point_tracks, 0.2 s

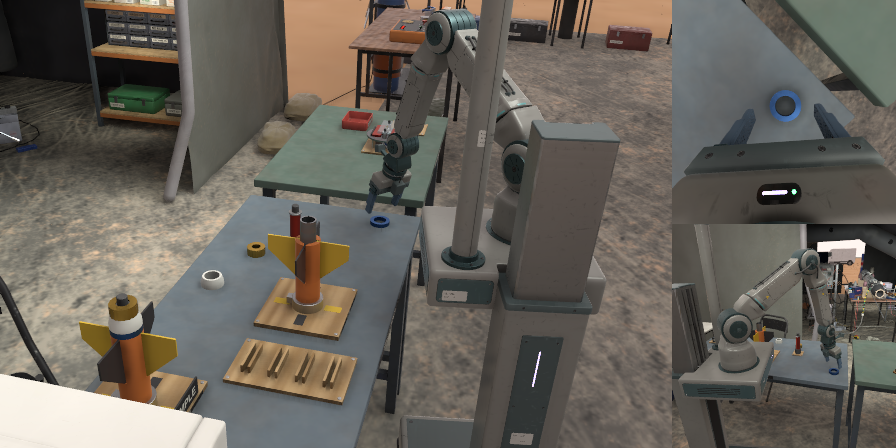R 135 -56 1952, -21 72 67, 82 -24 51, 85. Base. Camera 1685, 3 -88 -47
0: (391.9, 172.4, 1.872)
1: (366.8, 208.0, 1.925)
2: (395.1, 199.8, 1.979)
base: (0.000, 0.000, 0.000)

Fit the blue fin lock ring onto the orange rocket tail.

0: (392.0, 174.1, 1.873)
1: (366.6, 208.7, 1.930)
2: (395.8, 201.1, 1.981)
